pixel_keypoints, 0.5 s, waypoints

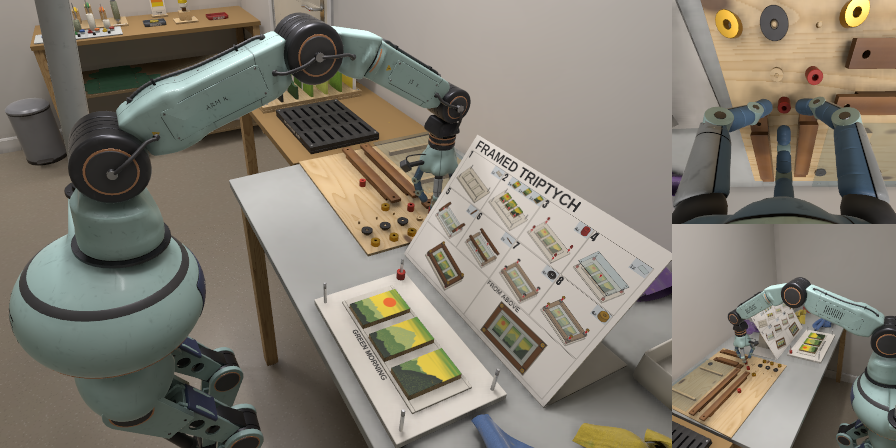R 240 -58 1143, 1 81 59, 13 -58 80, 32, tips 0 -24 146, 21 12 147, -21 12 147. Base. Camera 1478, -1 -81 -59

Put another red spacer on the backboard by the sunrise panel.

R601412512595486509594466514t500500500i500500500m500500500 B500500500
